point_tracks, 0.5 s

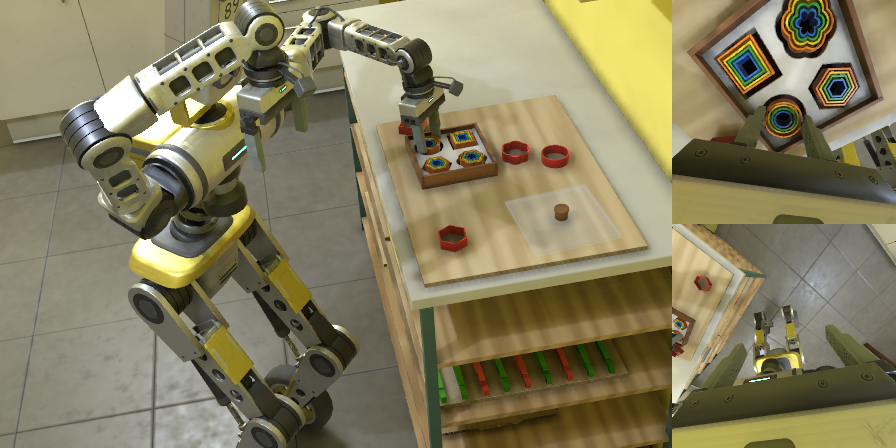R -89 -128 1509, 11 77 62, -52 58 -62, 110. L 208 -187 2114, 21 80 56, -58 56 -59, 50. Base. Camera 1247, -11 -77 -62
0: (267.7, 77.3, 1.434)
1: (301.7, 121.7, 1.550)
2: (256.0, 164.6, 1.469)
10: (419.4, 92.0, 2.047)
11: (419.7, 147.3, 2.093)
12: (436.1, 131.4, 2.135)
base: (0.000, 0.000, 0.000)

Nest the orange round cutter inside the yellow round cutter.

0: (267.7, 77.3, 1.434)
1: (301.6, 121.7, 1.550)
2: (256.0, 164.6, 1.469)
10: (419.4, 93.7, 2.050)
11: (417.9, 150.7, 2.092)
12: (437.9, 131.3, 2.142)
